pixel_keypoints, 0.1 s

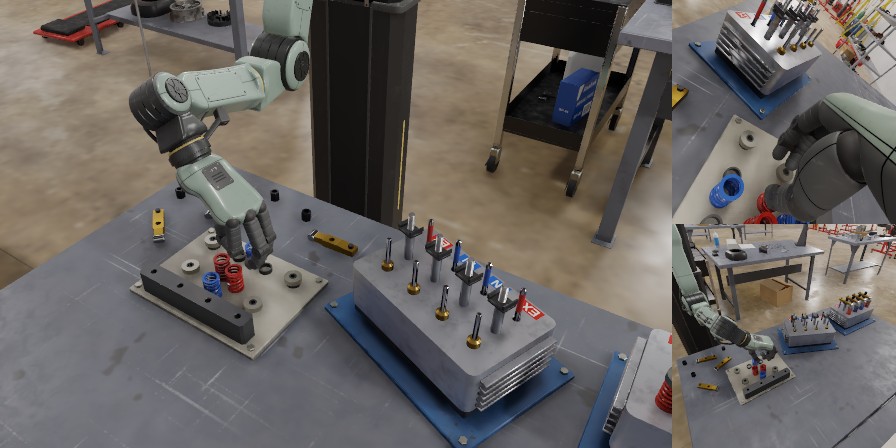R -147 41 967, 4 81 59, 75 37 -55, 29, tips 20 33 149, 31 82 150, 8 81 150, -13 49 79. Base. Camera 703, -1 -79 -61

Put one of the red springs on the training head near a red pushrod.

R397444497395529498419546498t500498500i500499500m500500500r500500501
